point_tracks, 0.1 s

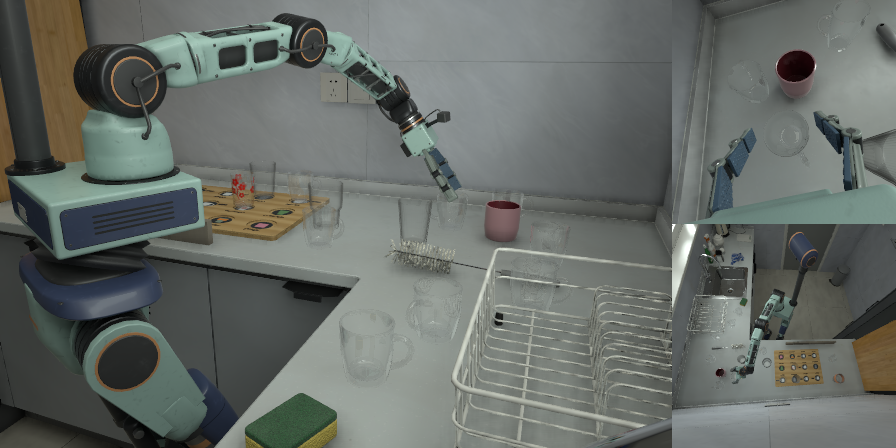R 291 -86 1359, 55 83 11, -29 30 -91, 100. Base. Camera 447, -1 -95 -31
0: (426.4, 147.8, 1.346)
1: (454.1, 182.7, 1.414)
2: (449.6, 194.6, 1.304)
base: (0.000, 0.000, 0.000)

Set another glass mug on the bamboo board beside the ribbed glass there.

0: (425.5, 157.8, 1.354)
1: (453.1, 192.0, 1.421)
2: (448.6, 204.7, 1.312)
